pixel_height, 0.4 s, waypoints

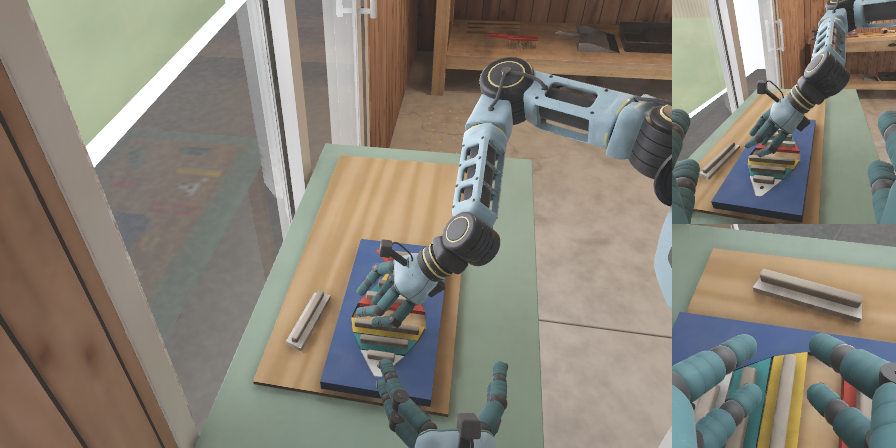R 19 774 676, -71 70 4, 5 0 100, 31, tips 19 -24 131, 19 23 131, -19 23 131, -19 -23 131. L 92 590 394, 0 7 100, 100 8 -1, 112, tips 19 66 131, 19 -66 131, -19 -66 131, -19 66 131. Base. Camera 866, -4 65 76, 100 5 0

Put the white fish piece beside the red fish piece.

R339298092500435499501t500500500i500500500m500500500r500500500 L441380276500500500500 B500500500
